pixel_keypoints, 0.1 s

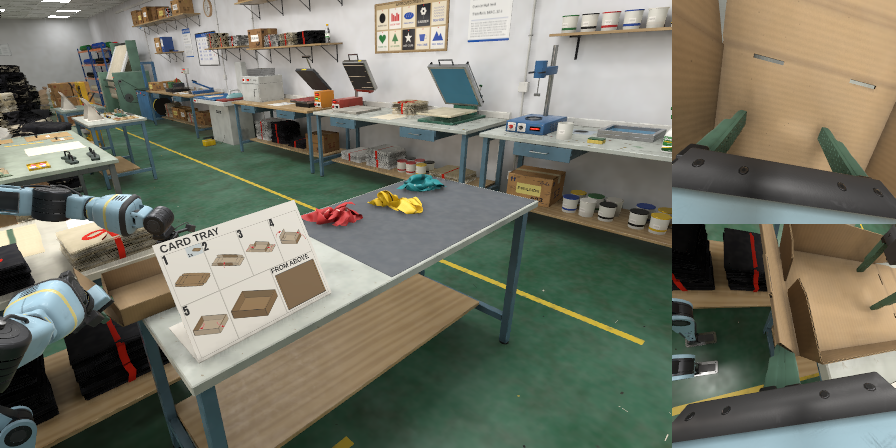R -620 252 1083, -6 45 89, 67 -64 37, 0. L -501 167 1341, 19 85 49, 63 28 -73, 100. Base. Camera 1474, -5 -92 -40

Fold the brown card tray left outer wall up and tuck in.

R244605512267629511274621510 L335535503355588505343571499 B500500500
